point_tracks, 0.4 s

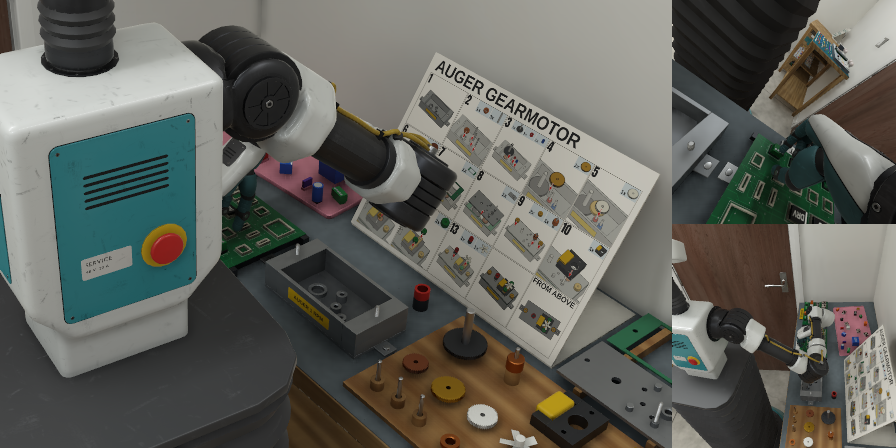R -163 5 1683, -7 82 57, -76 33 -57, 10, tips 15 29 125, 15 65 126, 6 43 74, -10 40 66, -21 39 59. Base. Camera 1039, 6 -81 -58
0: (228.0, 158.1, 1.615)
1: (234.7, 222.8, 1.692)
2: (218.3, 229.5, 1.675)
3: (0.015, 0.029, 0.125)
4: (0.015, 0.065, 0.126)
5: (0.006, 0.043, 0.074)
6: (-0.010, 0.040, 0.066)
7: (-0.021, 0.039, 0.059)
base: (0.000, 0.000, 0.000)

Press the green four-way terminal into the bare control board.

0: (235.5, 136.1, 1.639)
1: (244.1, 201.4, 1.715)
2: (224.8, 205.8, 1.702)
4: (0.015, 0.067, 0.127)
5: (0.006, 0.043, 0.073)
7: (-0.021, 0.039, 0.060)
